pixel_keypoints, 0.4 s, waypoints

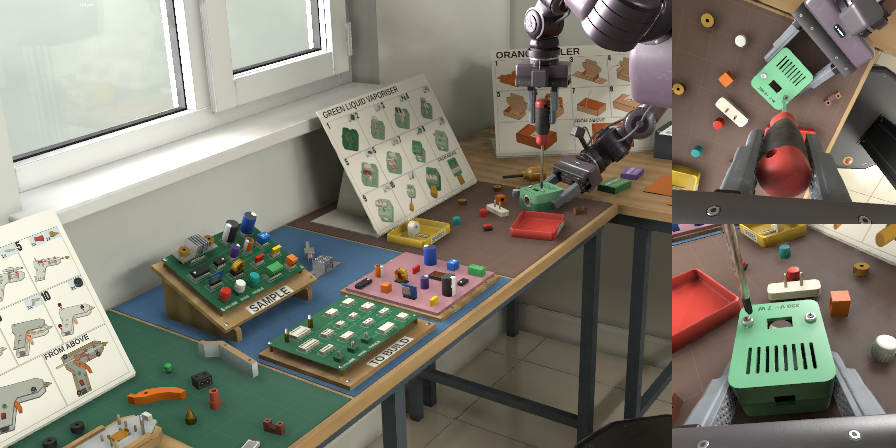R 485 -59 2099, -78 60 -18, -42 -29 86, 66. L 454 -233 2003, 7 93 35, 91 8 -40, 33. Base. Camera 1478, -6 -93 -36

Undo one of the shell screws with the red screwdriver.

R746414500719467502698454498 L707259498711344494702338503 B500500500
